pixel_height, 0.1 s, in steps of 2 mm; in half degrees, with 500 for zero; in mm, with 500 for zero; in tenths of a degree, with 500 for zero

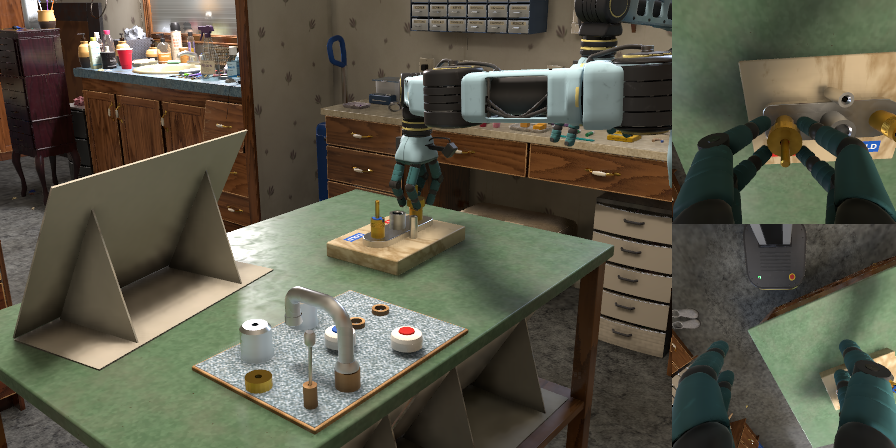R 447 271 1273, 0 100 0, -90 0 -43, 112, tips 19 -66 131, 19 66 131, -19 66 131, -19 -66 131. L 151 427 1409, 0 100 0, -69 -1 -72, 26, tips 18 21 131, 19 -21 131, -19 -21 131, -19 21 131. Base. Camera 1356, -1 32 95, 100 3 0

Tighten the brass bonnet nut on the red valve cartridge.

R590132542 L415198464501466500491t500495500i500504500m500506500r500496500 B500500500
